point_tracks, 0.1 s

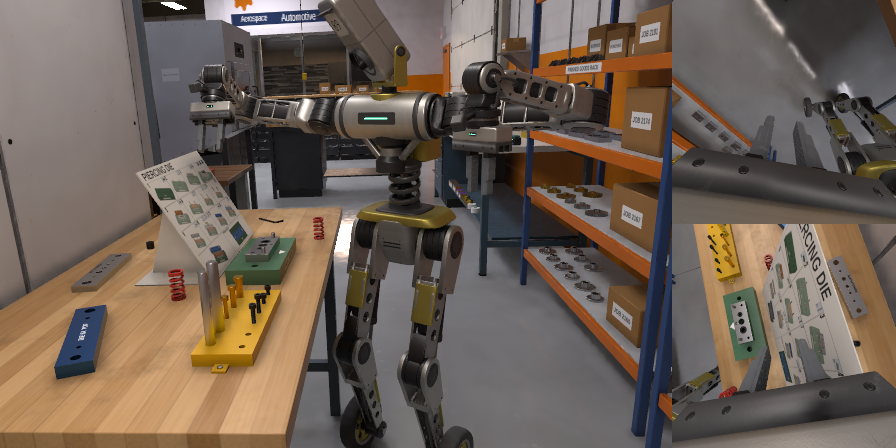R -334 -204 1365, -1 97 -23, -99 2 12, 39. L 287 -73 1022, 4 97 25, -54 -19 82, 28. Base. Camera 1283, -4 -97 -25
0: (212.3, 104.7, 1.393)
1: (220.1, 145.8, 1.362)
2: (198.9, 146.7, 1.369)
10: (480.7, 125.1, 0.992)
11: (470.0, 184.7, 1.042)
12: (488.4, 187.9, 1.003)
base: (0.000, 0.000, 0.000)

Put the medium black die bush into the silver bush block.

0: (195.7, 98.2, 1.406)
1: (202.1, 137.7, 1.368)
2: (181.0, 138.4, 1.375)
10: (480.6, 125.1, 0.992)
11: (470.0, 184.7, 1.042)
12: (488.4, 187.9, 1.003)
